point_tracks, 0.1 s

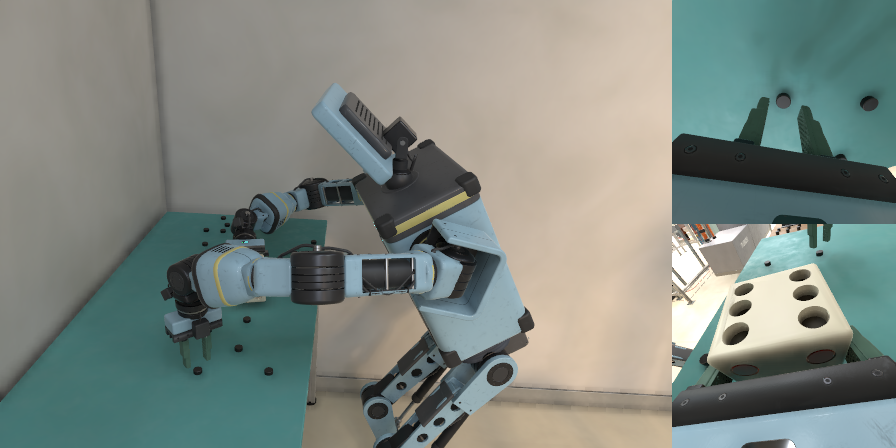R -249 145 1488, 16 70 -69, -98 3 -20, 100. L -308 296 1184, -4 92 39, 78 -22 58, 36. Base. Camera 786, 5 -92 -39
0: (244.0, 243.5, 1.572)
1: (267.3, 274.0, 1.500)
2: (223.7, 275.9, 1.477)
10: (192.1, 310.2, 1.137)
11: (207.5, 352.1, 1.200)
12: (183.8, 361.3, 1.167)
base: (0.000, 0.000, 0.000)

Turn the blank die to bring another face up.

0: (244.4, 245.8, 1.575)
1: (265.0, 276.3, 1.502)
2: (226.9, 278.0, 1.481)
10: (192.3, 310.1, 1.137)
11: (207.7, 352.1, 1.200)
12: (184.0, 361.2, 1.167)
